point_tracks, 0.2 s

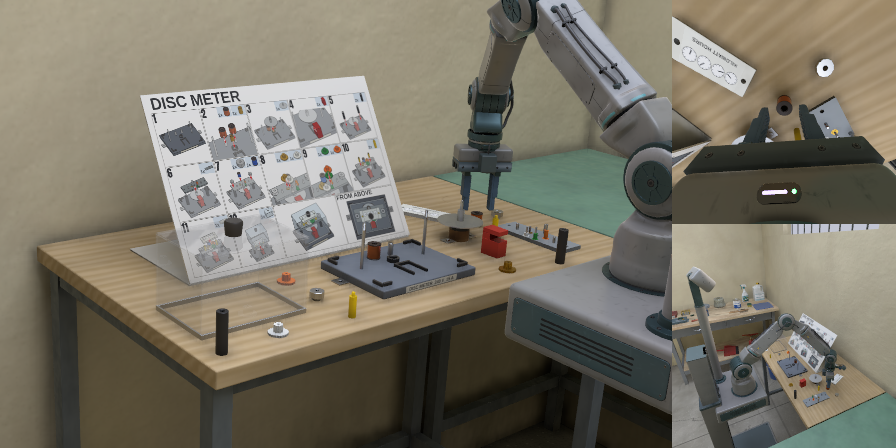R 289 -41 2055, -5 95 31, 99 0 17, 43. Base. Camera 631, 5 -95 -31
0: (482.7, 145.6, 2.018)
1: (461.9, 202.6, 2.050)
2: (491.6, 202.8, 2.060)
base: (0.000, 0.000, 0.000)

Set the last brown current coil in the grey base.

0: (482.2, 152.6, 2.023)
1: (461.5, 209.4, 2.055)
2: (491.1, 209.5, 2.066)
